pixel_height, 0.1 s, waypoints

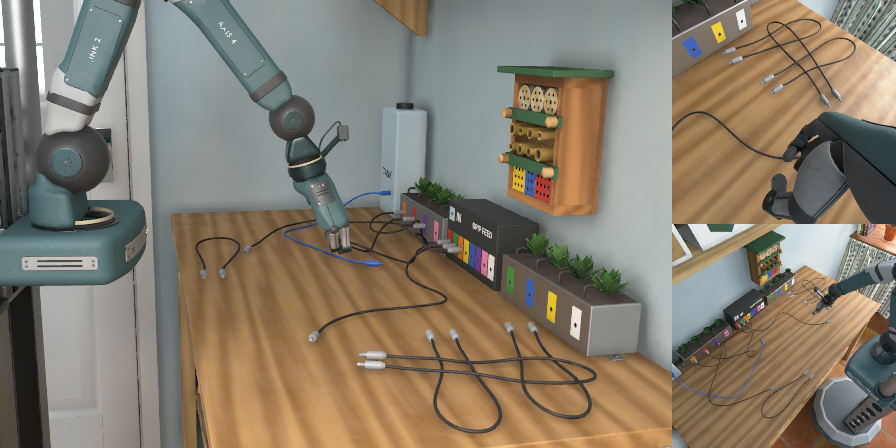R 4 343 1363, 8 79 61, 39 54 -75, 10, tips 17 29 106, 18 65 107, 6 44 74. Base. Camera 479, 0 22 97, 100 -2 0

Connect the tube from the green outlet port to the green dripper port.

R329256114503566540499t500500500i500500500m500500500 B501500500
